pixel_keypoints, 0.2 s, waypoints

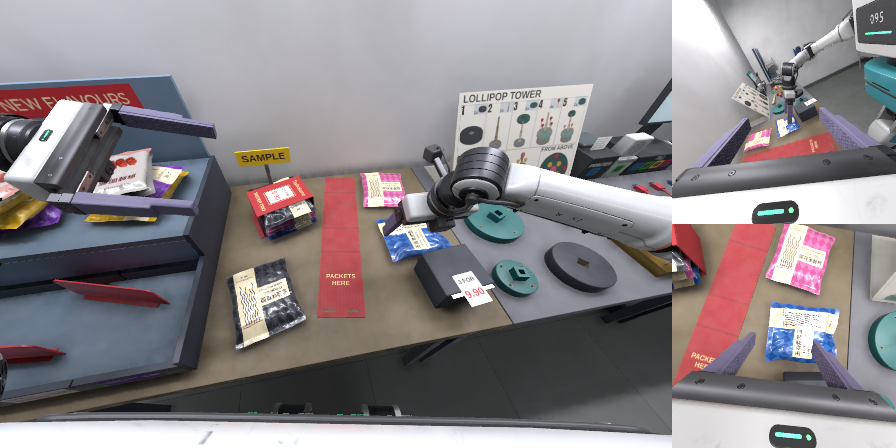R 181 10 557, -7 29 95, 99 -11 10, 104. L -198 -84 319, 97 6 24, 5 90 -43, 128. Base. Camera 1284, 0 -65 -76

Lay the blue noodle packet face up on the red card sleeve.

R608466515559499510606489513 L259394500 B500500500
